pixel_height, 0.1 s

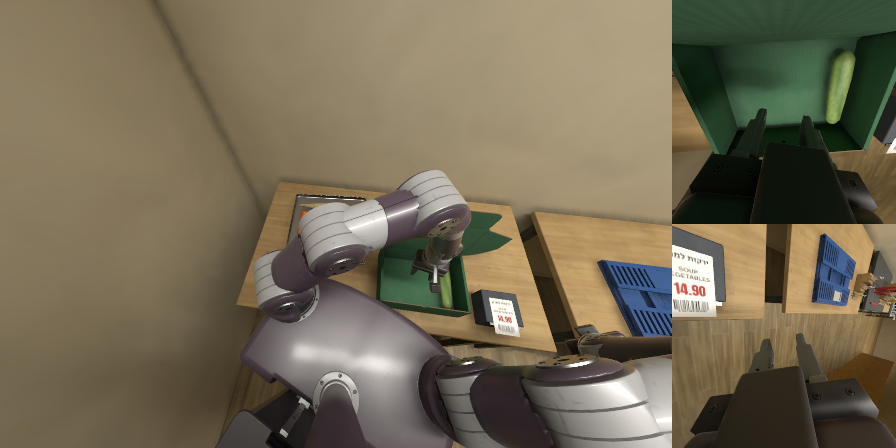R 630 628 31, 65 75 14, 73 -66 15, 34. L 295 749 249, 6 100 -1, 93 -6 -37, 49. Base. Camera 883, 0 86 51, 100 0 0

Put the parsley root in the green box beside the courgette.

R591342256 L400269132502518506500 B500500500
